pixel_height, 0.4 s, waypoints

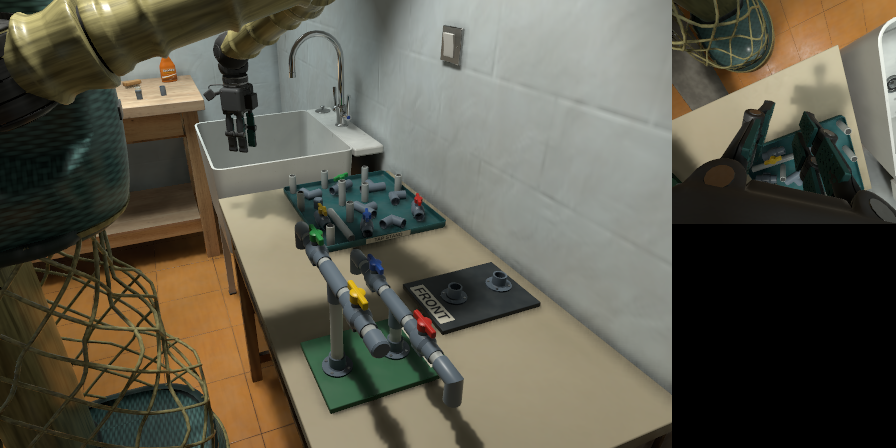R -255 414 1212, 0 100 0, 33 0 94, 36. Base. Camera 653, -1 48 88, 100 2 0

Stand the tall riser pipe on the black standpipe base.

R290168178499547499500 B500500500
